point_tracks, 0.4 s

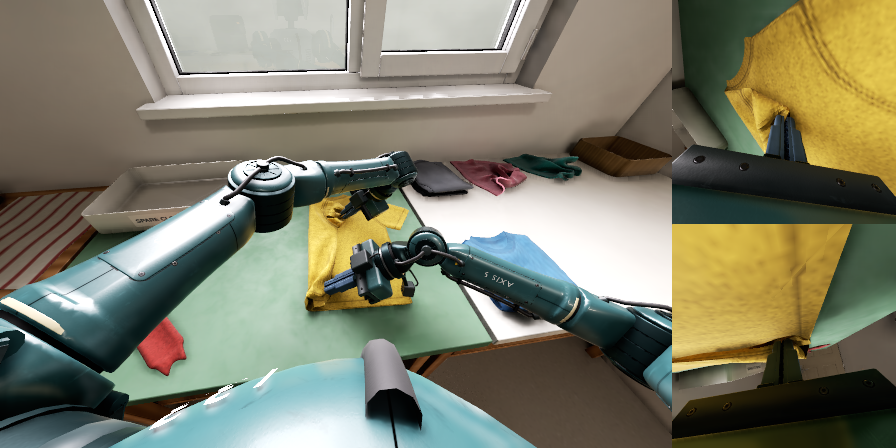R -10 132 470, -81 45 38, 5 69 -72, 2. L 30 -30 639, -52 42 75, 50 85 -13, 2. Base. Head 10 43. Camera 439, 0 -73 -68
0: (380.9, 264.0, 0.425)
1: (330.1, 281.5, 0.478)
2: (330.5, 290.9, 0.462)
10: (372.4, 190.2, 0.549)
11: (347.4, 215.7, 0.638)
12: (343.4, 209.0, 0.640)
base: (0.000, 0.000, 0.000)
head: (0.173, 0.749)

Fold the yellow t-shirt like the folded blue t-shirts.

0: (380.9, 264.1, 0.425)
1: (330.2, 280.4, 0.480)
2: (330.7, 292.3, 0.460)
10: (372.6, 190.2, 0.550)
11: (348.1, 216.7, 0.637)
12: (343.0, 208.2, 0.641)
